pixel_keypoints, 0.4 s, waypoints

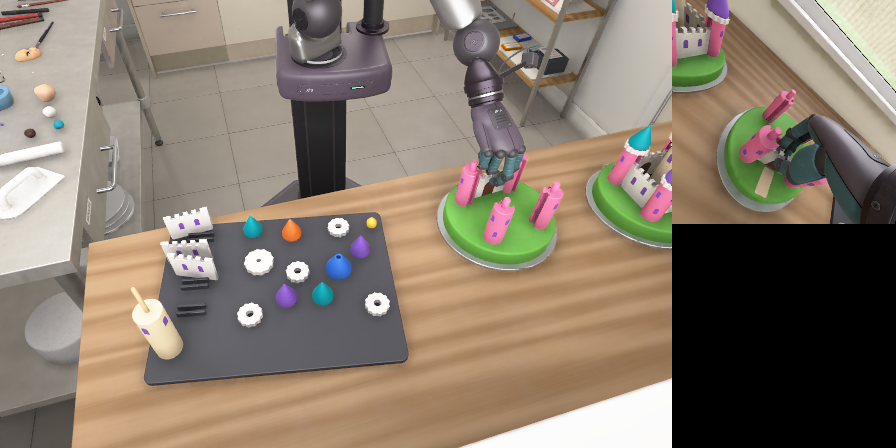R 297 -91 856, 3 69 72, 36 67 -65, 1, tips 16 38 124, 24 54 125, 6 54 125, -10 38 58, -22 42 51. Camera 678, -1 -65 -76

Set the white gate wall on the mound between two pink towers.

R673346502653421504662434500t500496500i500503500m500503500r500500500l500500500
